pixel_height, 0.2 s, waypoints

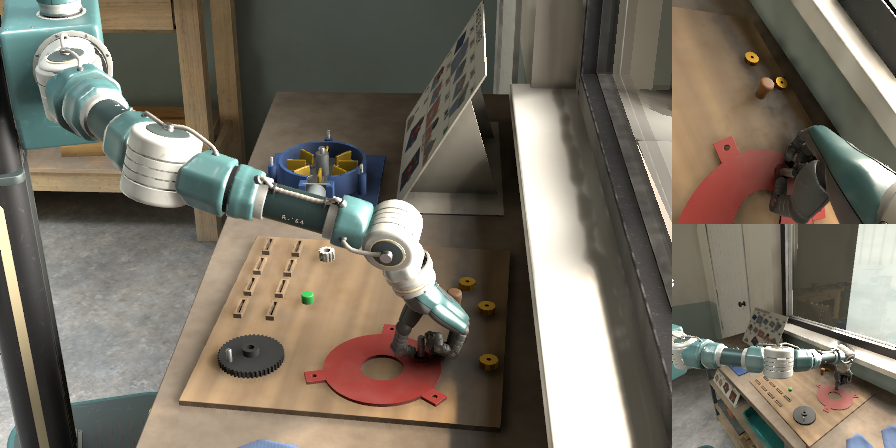R 97 892 1247, -25 96 -9, 92 27 29, 14, tips 17 26 106, 18 67 106, 6 44 75, -10 40 66, -21 39 59. Base. Camera 906, -1 47 88, 100 3 0

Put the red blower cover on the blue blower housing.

R421360012500500500496t501505500i500497502m500500500r500500500l500500500 B500500500
